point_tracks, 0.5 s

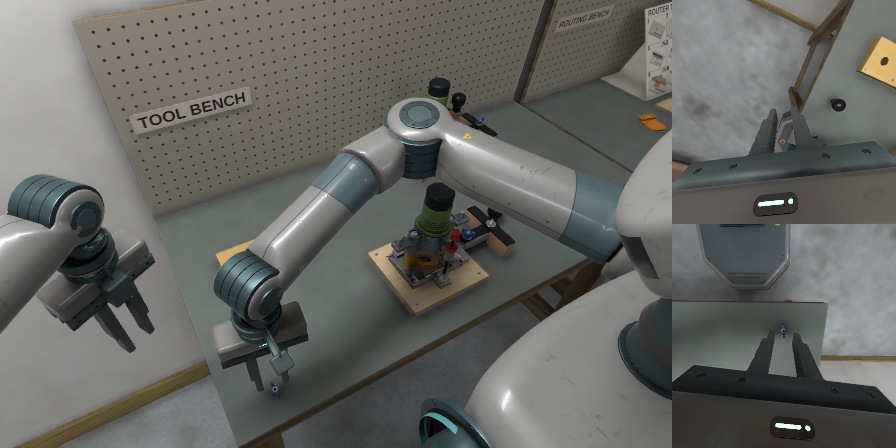R -109 260 738, 0 70 71, -93 25 -25, 32. L -305 167 662, 0 70 71, 52 -61 60, 26. Base. Camera 761, 0 -70 -71
0: (262.0, 340.2, 0.653)
1: (285.2, 371.2, 0.745)
2: (255.3, 381.8, 0.732)
10: (104.9, 285.6, 0.577)
11: (146.3, 321.8, 0.676)
12: (122.4, 344.5, 0.649)
base: (0.000, 0.000, 0.000)

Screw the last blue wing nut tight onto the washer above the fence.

0: (266.2, 351.6, 0.670)
1: (288.1, 380.4, 0.762)
2: (258.8, 390.3, 0.750)
10: (104.8, 285.6, 0.577)
11: (146.2, 321.8, 0.676)
12: (122.3, 344.5, 0.649)
